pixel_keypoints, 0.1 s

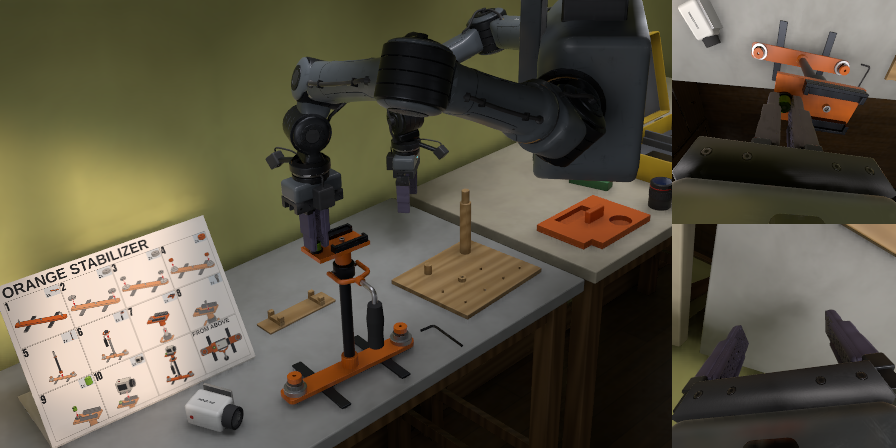R 172 -62 2168, 6 89 46, -24 46 -86, 94. L -35 28 1568, 6 89 45, 81 -31 49, 14. Base. Camera 1049, -6 -89 -46

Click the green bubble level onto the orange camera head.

L474432501484522499474527503 B500500500
